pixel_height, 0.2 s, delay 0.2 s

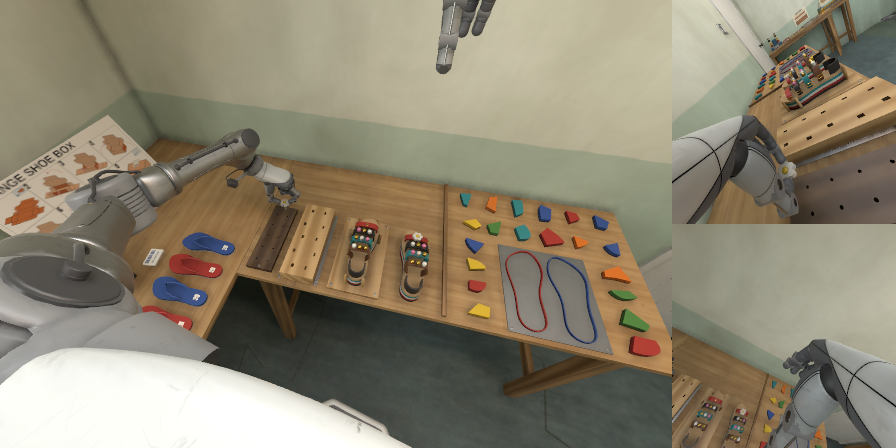R 139 140 398, 0 100 0, 41 0 91, 104, tips 9 -10 133, 25 112 135, 7 113 135, -11 113 131. L -165 690 629, 6 100 1, -100 6 -1, 12, tips 16 -30 122, 18 -69 123, 7 -47 71, -11 -45 63. Base. Head 24 52. Camera 762, 0 79 62, 100 0 0

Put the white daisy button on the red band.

R448039623500500500500 L298193127499499500488t500493498i501507497m500500497r500499497
